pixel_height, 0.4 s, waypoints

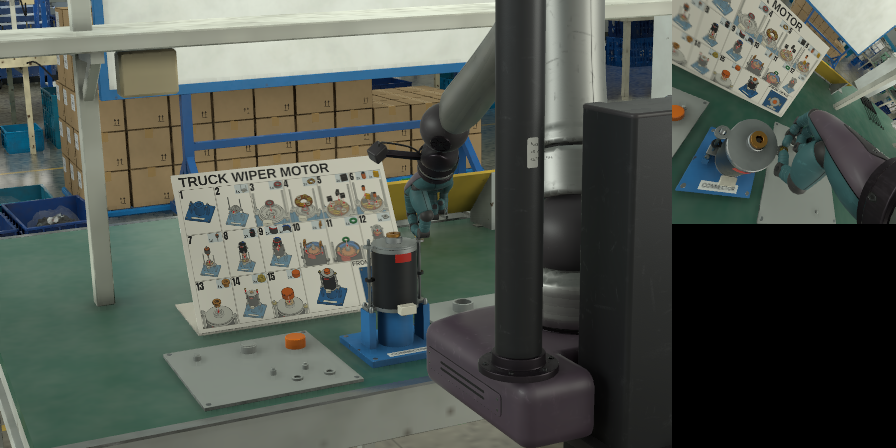R 124 482 1818, -1 100 1, -16 -1 99, 0, tips 18 36 105, 19 57 107, 7 44 70, -10 40 63, -21 40 56. Base. Camera 662, -1 24 97, 100 3 0

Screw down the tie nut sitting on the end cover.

R419238179501582499501t500506498i501493497m500500500r500501499l500500500 B500500500
